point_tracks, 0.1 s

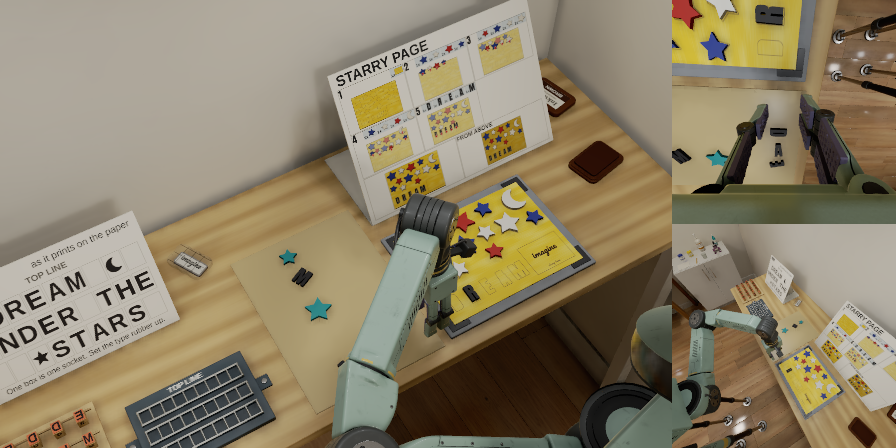R 152 147 1414, 7 62 78, 52 65 -56, 40. Base. Camera 2147, -5 -60 -80
0: (427.7, 270.1, 1.320)
1: (416.2, 298.9, 1.431)
2: (437.2, 324.5, 1.397)
base: (0.000, 0.000, 0.000)

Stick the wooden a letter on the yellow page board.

0: (401.9, 282.6, 1.311)
1: (391.7, 311.1, 1.422)
2: (413.4, 336.4, 1.389)
